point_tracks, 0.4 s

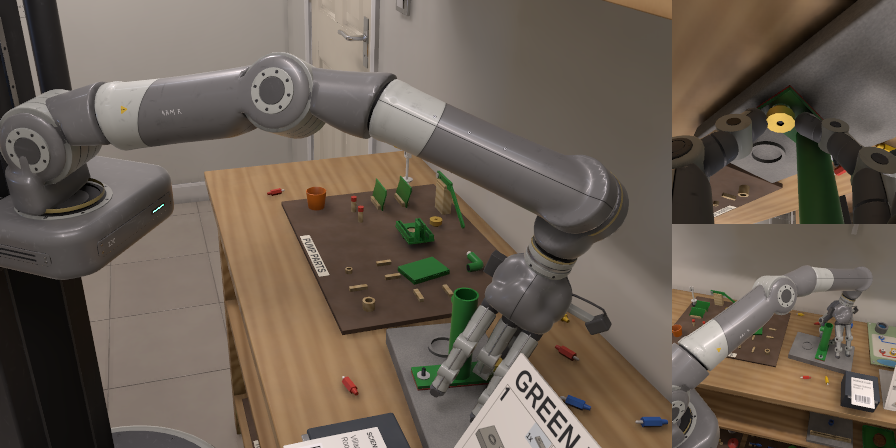R 219 186 981, -24 78 58, -57 37 -73, 23, tips 0 -27 175, 30 110 168, 0 20 176, -30 110 168. Camera 675, 0 -89 -46
0: (527.0, 295.1, 0.911)
1: (499.0, 349.1, 0.997)
2: (486.3, 364.9, 0.965)
3: (0.000, -0.027, 0.175)
4: (0.030, 0.110, 0.168)
5: (0.000, 0.020, 0.176)
6: (-0.030, 0.110, 0.168)

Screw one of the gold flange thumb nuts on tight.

0: (528.6, 283.9, 0.936)
1: (489.2, 347.4, 1.001)
2: (500.2, 365.6, 0.964)
3: (0.000, -0.026, 0.174)
5: (0.000, 0.019, 0.176)
